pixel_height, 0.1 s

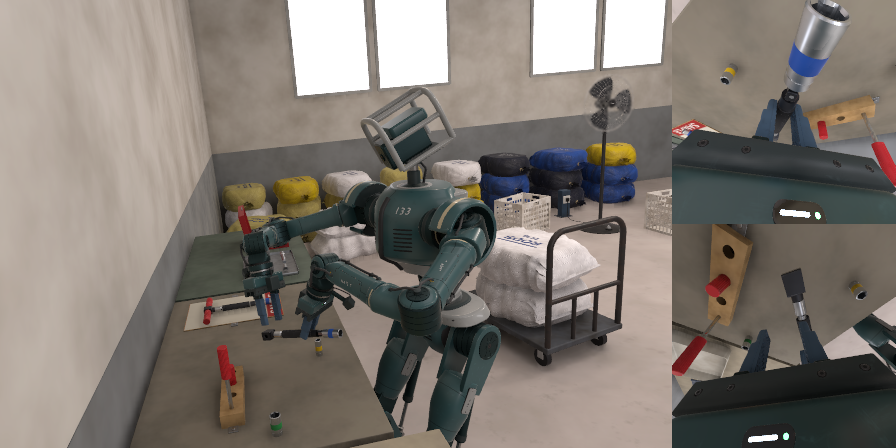R -227 573 1231, 12 96 -26, 59 14 79, 42. L -129 606 1198, -33 93 16, -51 -3 -86, 20. Base. Camera 747, -2 25 97, 100 9 0

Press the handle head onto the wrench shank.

R265318185493469528500 L306327127501478503480 B500500500
